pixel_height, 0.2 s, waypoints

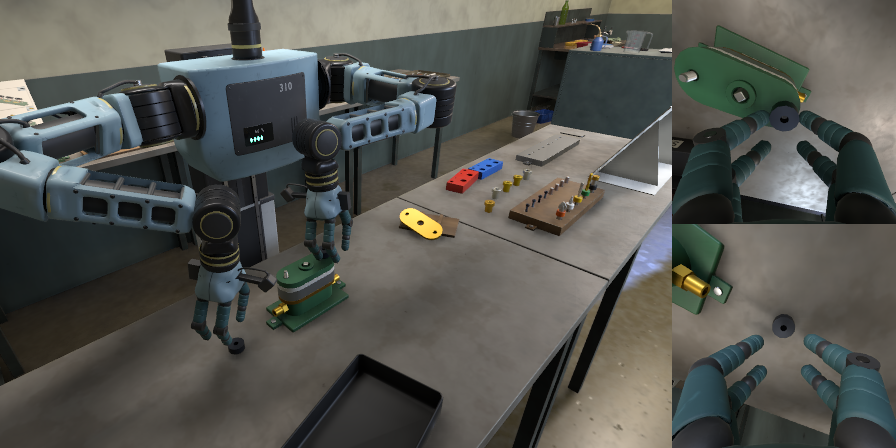R -202 492 527, -11 99 2, -20 0 -98, 39, tips 18 -28 131, 19 27 131, -19 26 131, -19 -27 131. L -15 435 674, 10 99 -5, 41 0 91, 28, tips 18 22 131, 19 -22 131, -19 -22 132, -19 22 131. Base. Camera 554, -1 49 87, 100 2 0

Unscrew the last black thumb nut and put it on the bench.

R223323061500500500499t500500500i500500500m500500500r500500500 L330249118499513500482t500495500i500505500m500506500r500494500 B500500500
